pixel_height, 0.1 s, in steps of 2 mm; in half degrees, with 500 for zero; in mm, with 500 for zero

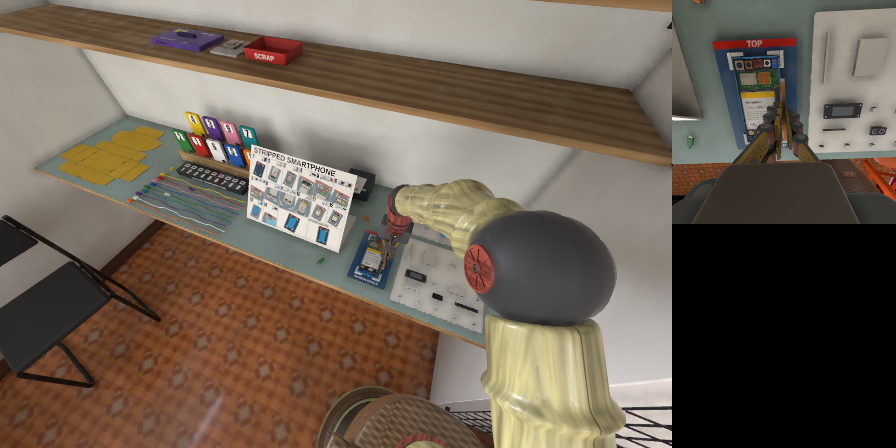R 180 747 441, 1 100 1, 92 0 -38, 5. Camera 1613, 0 79 61, 100 0 0

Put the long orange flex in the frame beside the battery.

R382256430500500501495
